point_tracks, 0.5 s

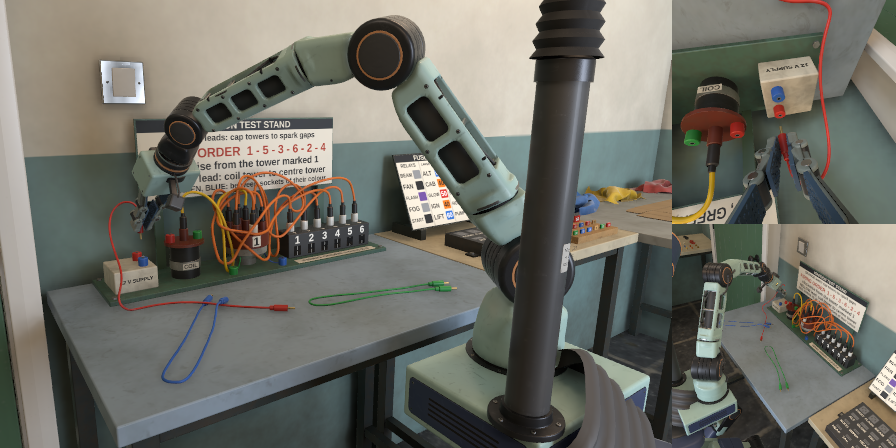R -385 -6 1039, -51 58 64, -70 15 -70, 11. Base. Camera 387, 2 -97 -23
0: (160.1, 182.2, 0.963)
1: (149.4, 218.7, 1.050)
2: (134.5, 221.0, 1.028)
base: (0.000, 0.000, 0.000)

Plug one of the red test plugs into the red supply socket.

0: (155.5, 192.7, 0.981)
1: (142.5, 228.0, 1.064)
2: (133.1, 229.6, 1.050)
